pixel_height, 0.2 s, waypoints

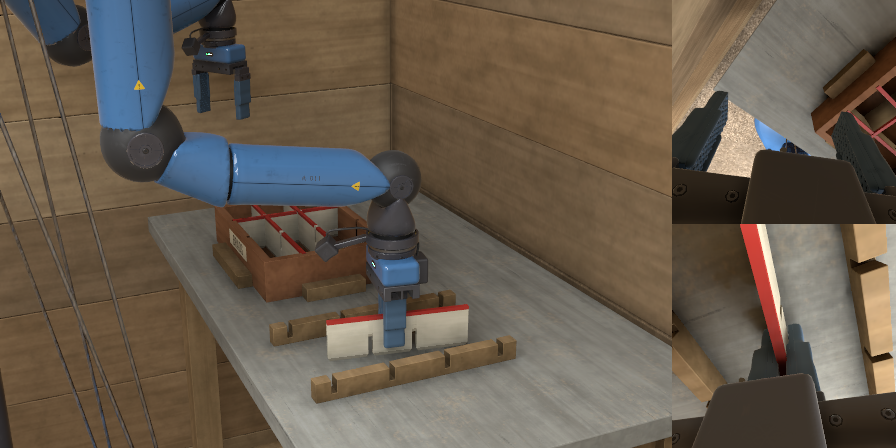R 65 573 1134, 0 100 0, 22 0 -98, 10. L -224 384 1723, 0 100 0, 79 0 -62, 94. Base. Camera 601, -1 34 94, 100 2 0

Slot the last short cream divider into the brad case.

R391299080500498500490 L222108216 B500500500
